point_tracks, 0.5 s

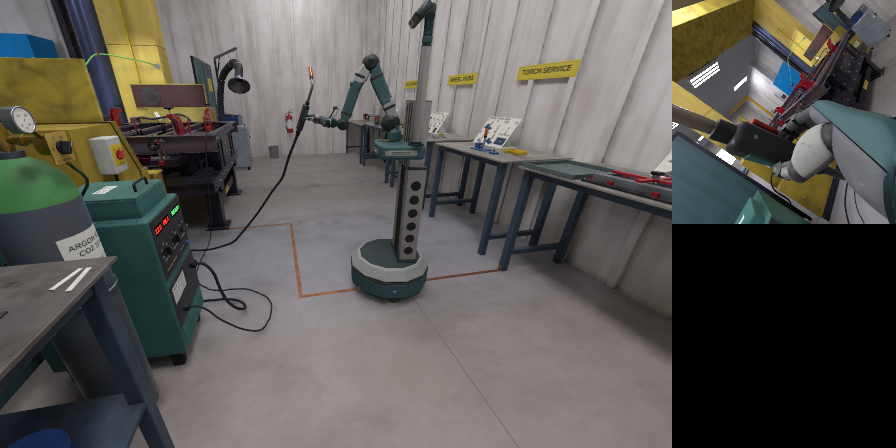R -189 -645 1674, -83 10 -55, -55 -34 76, 34, tips 4 25 123, 21 70 125, 4 77 126. Base. Camera 1296, 0 -91 -41
0: (320.6, 117.9, 1.741)
1: (305.7, 116.0, 1.654)
2: (301.4, 115.5, 1.695)
3: (0.004, 0.025, 0.123)
4: (0.021, 0.070, 0.125)
5: (0.004, 0.077, 0.126)
base: (0.000, 0.000, 0.000)

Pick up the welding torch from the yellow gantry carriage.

0: (320.8, 117.3, 1.741)
1: (305.3, 115.3, 1.659)
2: (302.2, 115.0, 1.689)
3: (0.018, 0.052, 0.115)
4: (0.021, 0.053, 0.120)
5: (0.004, 0.064, 0.123)
base: (-0.015, 0.000, 0.004)
